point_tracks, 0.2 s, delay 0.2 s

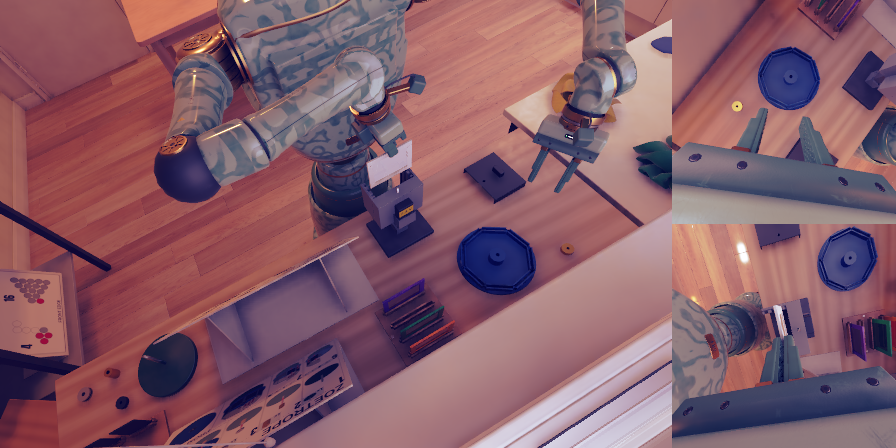R 111 -153 748, 37 38 85, 45 72 -52, 3. L 433 -89 756, -10 76 64, -79 -46 42, 42. Base. Camera 1609, -17 -50 -85
0: (372.6, 110.2, 0.647)
1: (386.4, 144.5, 0.754)
2: (392.3, 151.4, 0.742)
10: (575.6, 125.3, 0.680)
11: (530.0, 173.7, 0.769)
12: (561.1, 186.0, 0.743)
base: (0.000, 0.000, 0.000)

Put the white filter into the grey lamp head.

0: (372.9, 115.3, 0.660)
1: (386.9, 148.5, 0.767)
2: (392.0, 154.6, 0.757)
10: (575.5, 125.3, 0.680)
11: (529.9, 173.7, 0.769)
12: (561.1, 186.0, 0.743)
